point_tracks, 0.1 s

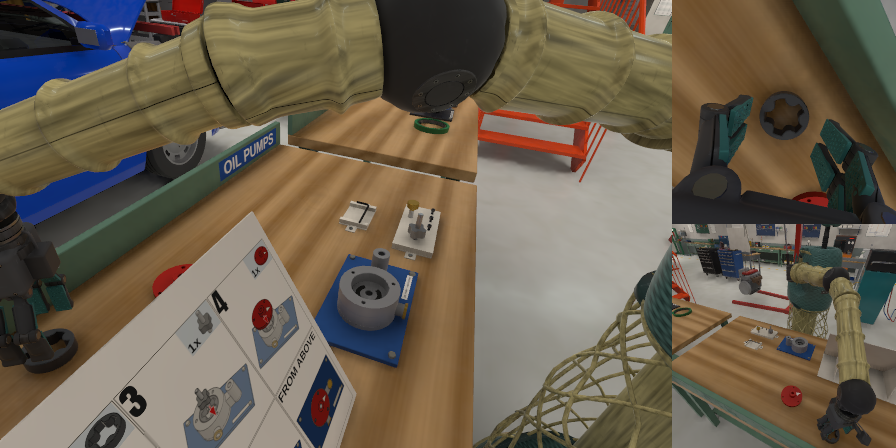R -408 142 491, -8 84 54, -29 -54 79, 78. Base. Camera 477, 8 -83 -55
0: (1.1, 257.7, 0.426)
1: (24.6, 355.7, 0.452)
2: (50.5, 300.8, 0.530)
base: (0.000, 0.000, 0.000)

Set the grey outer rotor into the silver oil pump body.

0: (5.8, 270.7, 0.436)
1: (28.3, 366.0, 0.462)
2: (53.2, 310.6, 0.539)
